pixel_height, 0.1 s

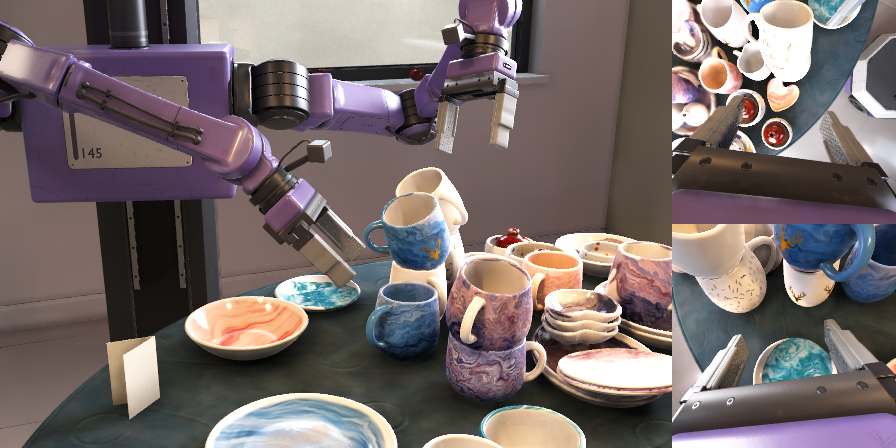R 15 353 947, 71 70 -11, -15 0 -99, 94. L 196 218 1081, -16 90 -40, -63 22 75, 94. Camera 414, 0 30 95, 100 0 0

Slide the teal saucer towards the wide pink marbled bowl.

R351262057501497500500 L469140197
